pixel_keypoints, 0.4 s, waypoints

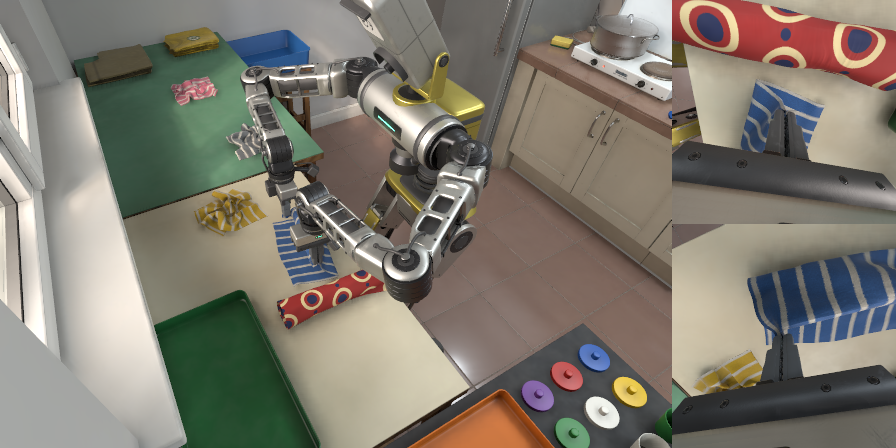R -141 -38 1209, 0 70 72, 40 66 -64, 1. L -49 88 1095, 0 70 72, -92 29 -28, 3. Base. Camera 919, 0 -70 -72

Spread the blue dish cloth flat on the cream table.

R441445514443491511445495515 L470517513467567511478562513 B500500500
